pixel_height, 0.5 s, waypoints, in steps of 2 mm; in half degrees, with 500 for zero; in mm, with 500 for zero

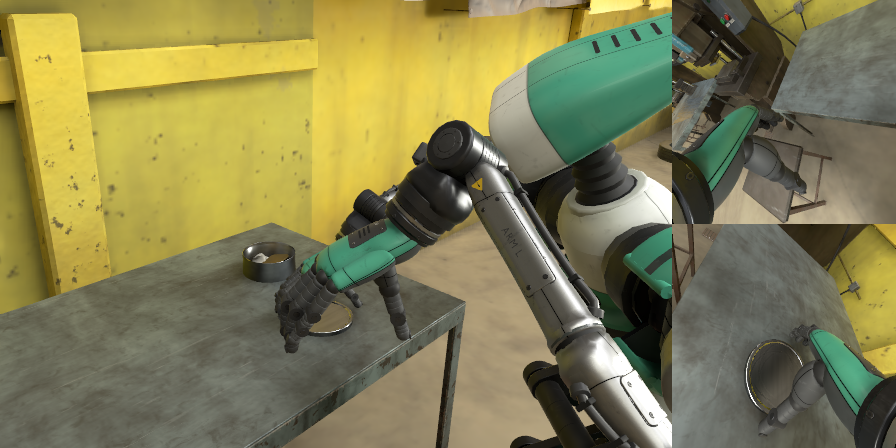R -14 570 956, -3 100 4, -91 -1 -41, 96, tips 16 -29 113, 21 122 114, 4 122 115, -12 123 111, -29 119 91. L 22 338 535, 0 100 0, 100 0 4, 96, tips 15 12 123, 21 -106 124, 4 -106 125, -13 -107 122, -28 -104 102. Camera 1185, 1 37 93, 100 -2 0

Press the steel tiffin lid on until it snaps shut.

R321318302t500500500m500500501r500500500l500500500
